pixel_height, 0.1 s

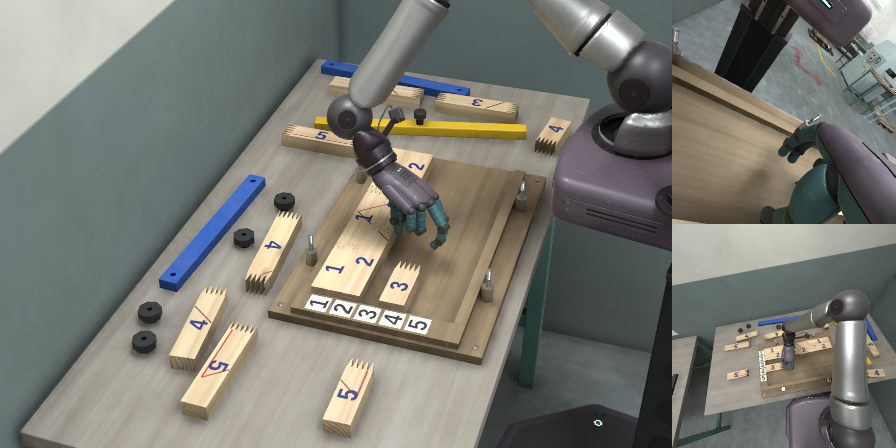R 118 1090 1474, 6 100 -5, 82 -8 -56, 61, tips 15 9 124, 23 85 125, 6 84 125, -10 41 66, -22 40 59. Base. Camera 1148, -1 59 81, 100 2 0

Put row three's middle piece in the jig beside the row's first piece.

R427209058501521501499i500501500m500500500r500500500l501499501 B500500500
